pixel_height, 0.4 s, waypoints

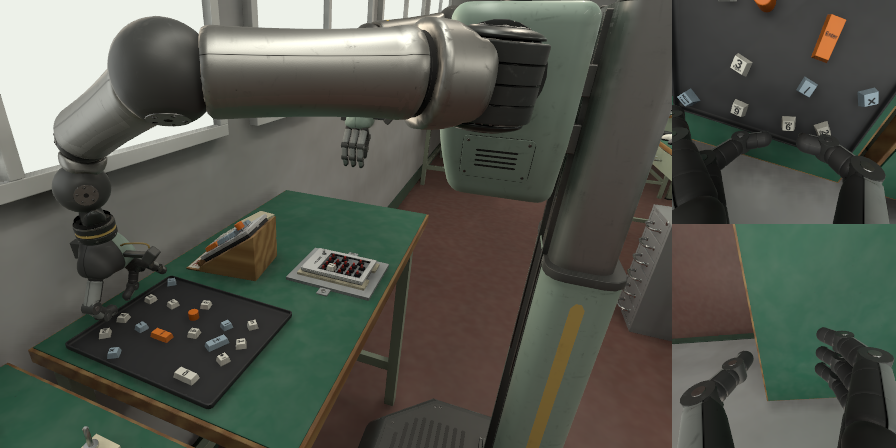R 75 307 1149, 1 100 0, -38 0 -92, 72, tips 0 -45 145, 23 44 147, 0 44 147, -23 44 147. L -376 447 604, 2 100 8, -17 8 -98, 25, tips 0 22 129, 23 -102 129, 0 -20 131, -23 -102 129. Base. Camera 479, 1 41 91, 100 -3 0

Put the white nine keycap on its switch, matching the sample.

R358156172t500500500i500500500m500500499r500501501 L119304036500575500499t500500500i500500500m500500500r500499499 B500500500
